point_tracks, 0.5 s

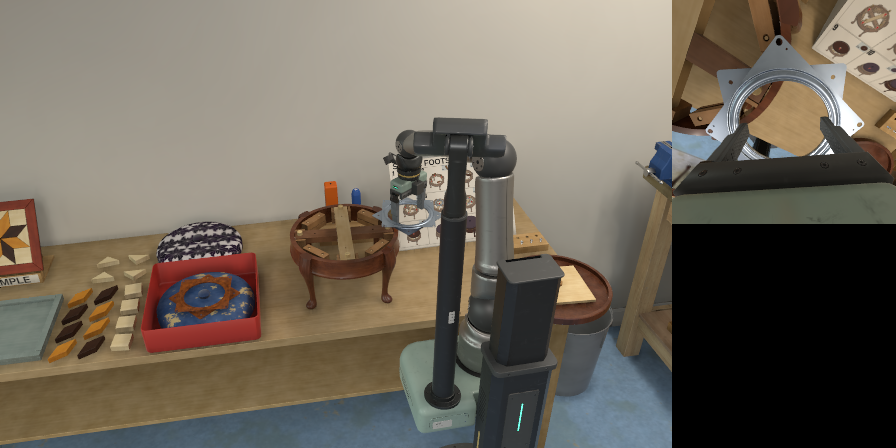R 216 -36 1864, 5 84 53, 73 -39 55, 100. Base. Camera 1224, -5 -84 -53
0: (407.9, 175.3, 1.800)
1: (393.7, 218.7, 1.831)
2: (420.6, 203.3, 1.897)
base: (0.000, 0.000, 0.000)

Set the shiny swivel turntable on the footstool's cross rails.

0: (364.1, 176.0, 1.800)
1: (351.6, 220.6, 1.825)
2: (377.9, 203.0, 1.904)
